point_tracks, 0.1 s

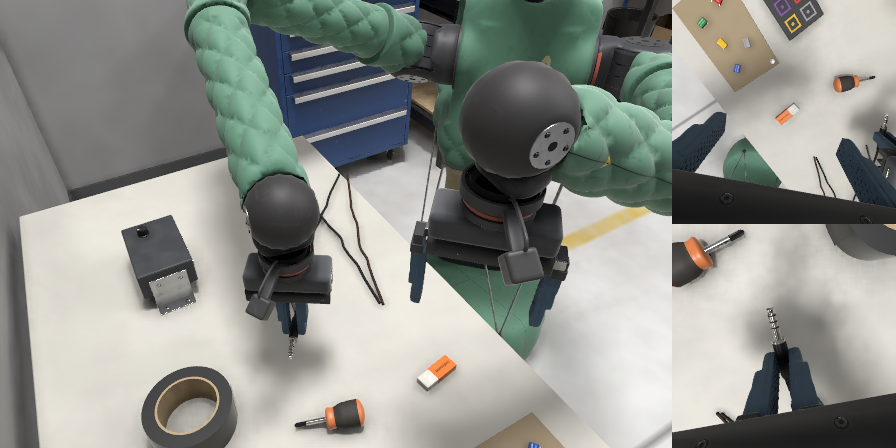R -60 144 719, 2 76 65, -100 -3 6, 11. L 145 79 519, 2 76 65, -96 -17 23, 110. Camera 640, -2 -76 -65
0: (286.7, 264.2, 0.641)
1: (304.3, 323.5, 0.718)
2: (282.6, 322.6, 0.720)
10: (495.5, 208.8, 0.442)
11: (412.0, 286.9, 0.534)
12: (540.1, 311.9, 0.504)

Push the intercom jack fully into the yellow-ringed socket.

0: (285.9, 262.8, 0.640)
1: (299.7, 322.1, 0.717)
2: (285.9, 321.5, 0.719)
10: (495.5, 209.5, 0.442)
11: (411.9, 287.4, 0.534)
12: (539.9, 312.6, 0.504)
